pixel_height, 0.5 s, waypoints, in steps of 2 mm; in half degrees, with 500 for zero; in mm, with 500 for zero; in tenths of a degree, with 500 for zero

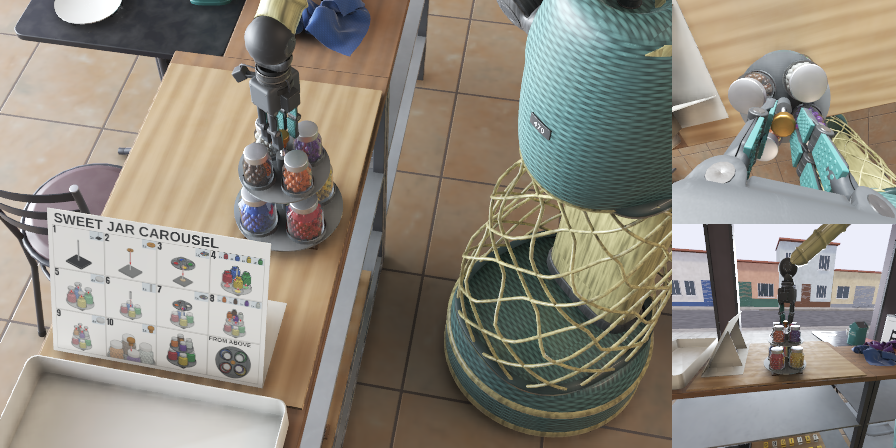R -142 1314 1207, 0 100 0, 67 0 74, 29. Base. Camera 2388, -2 80 60, 100 3 0

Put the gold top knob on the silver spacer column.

R280137527500500500485 B500500500
